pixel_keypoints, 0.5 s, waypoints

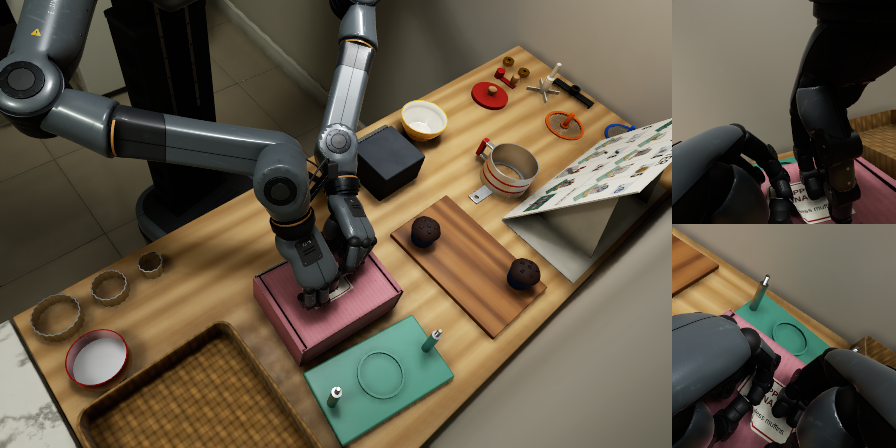R -41 89 816, -19 38 91, 53 82 -23, 23, tips 17 26 124, 25 65 124, 6 66 123, -14 68 121. L -5 85 837, -32 90 30, -65 -44 62, 0, tips 17 -39 107, 24 -50 109, 6 -45 63, -14 -43 56. Base. Camera 819, 13 -55 -82

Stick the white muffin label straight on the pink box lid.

R485551517464563516480601515t500499500i501510502m500508503r500502501 L523483495496573496503581496t500503500i500496500m500500500r500500500 B500500500
